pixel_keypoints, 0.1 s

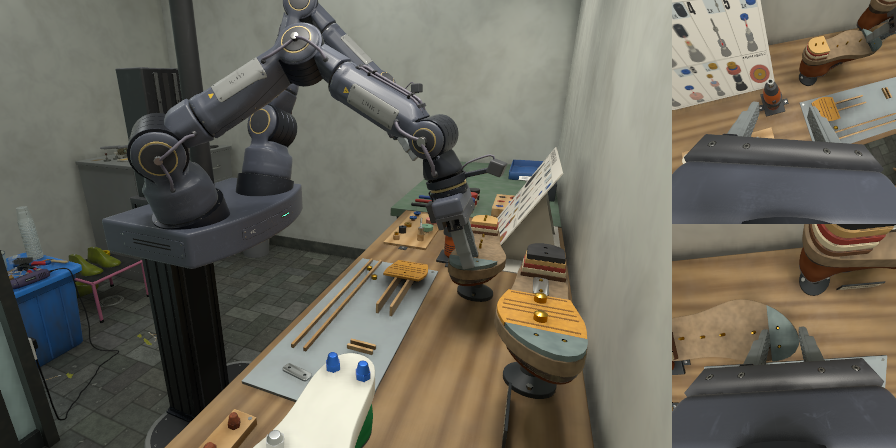R 240 58 732, 33 93 17, -42 30 -85, 41. L 230 -188 1077, 49 85 -21, -71 24 -66, 70. Base. Camera 1249, -2 -94 -33

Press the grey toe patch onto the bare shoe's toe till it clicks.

R613466505633551499629567513 L562340500575397500594390500 B500500500
